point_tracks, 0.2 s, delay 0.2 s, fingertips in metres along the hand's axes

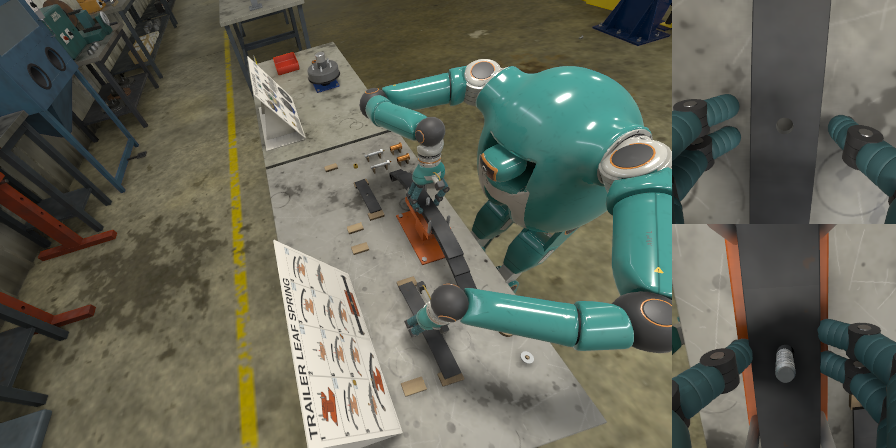R 277 -60 916, 17 73 66, -96 28 -5, 38, tips 0 -27 145, 12 28 146, -12 28 146. L 245 267 814, 8 47 88, 95 -32 8, 57, tips 0 38 146, 12 -36 146, -12 -36 147. Base. Camera 864, -17 -62 -77
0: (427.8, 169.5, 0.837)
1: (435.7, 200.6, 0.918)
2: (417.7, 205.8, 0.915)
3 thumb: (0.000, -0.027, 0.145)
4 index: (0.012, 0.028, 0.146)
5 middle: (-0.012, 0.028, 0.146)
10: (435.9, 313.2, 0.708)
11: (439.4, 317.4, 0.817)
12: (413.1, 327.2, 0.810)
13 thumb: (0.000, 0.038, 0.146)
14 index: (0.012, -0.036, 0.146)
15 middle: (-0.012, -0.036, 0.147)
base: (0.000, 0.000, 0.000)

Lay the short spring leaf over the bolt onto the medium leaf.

0: (427.6, 171.4, 0.843)
1: (434.7, 202.4, 0.923)
2: (418.4, 207.1, 0.920)
3 thumb: (0.000, -0.028, 0.145)
4 index: (0.012, 0.029, 0.146)
5 middle: (-0.012, 0.029, 0.146)
10: (435.8, 313.6, 0.710)
11: (436.6, 318.7, 0.819)
12: (415.9, 326.5, 0.814)
13 thumb: (0.000, 0.029, 0.146)
14 index: (0.012, -0.028, 0.146)
15 middle: (-0.012, -0.028, 0.147)
